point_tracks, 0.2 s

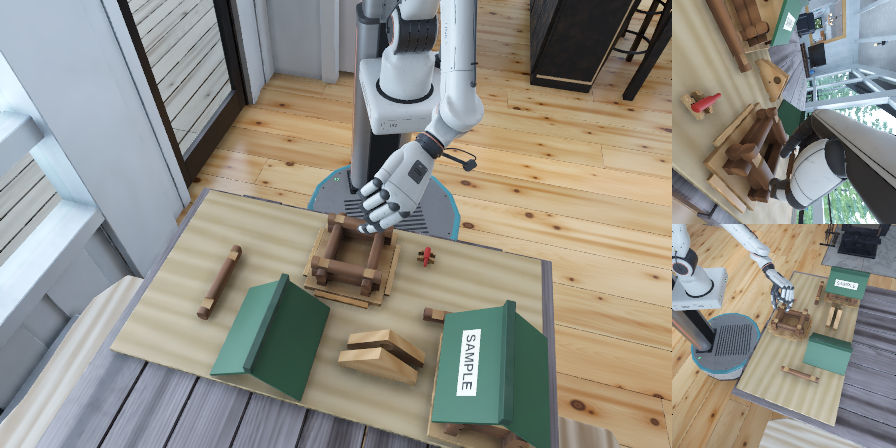R 71 -16 992, -63 41 66, -25 69 -67, 24, tips 21 35 177, 22 98 178, 9 60 103, -14 57 94, -30 56 84. Base. Camera 872, 0 -64 -77
0: (405.7, 191.3, 0.913)
1: (368.6, 209.4, 1.006)
2: (364.7, 222.6, 0.977)
3: (0.021, 0.035, 0.177)
4: (0.022, 0.098, 0.178)
5: (0.009, 0.060, 0.103)
6: (-0.014, 0.057, 0.094)
7: (-0.030, 0.056, 0.084)
base: (0.000, 0.000, 0.000)

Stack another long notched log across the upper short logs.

0: (407.0, 190.5, 0.895)
1: (374.8, 215.1, 0.992)
2: (371.1, 228.2, 0.961)
4: (0.021, 0.098, 0.178)
5: (0.009, 0.061, 0.105)
7: (-0.030, 0.056, 0.085)
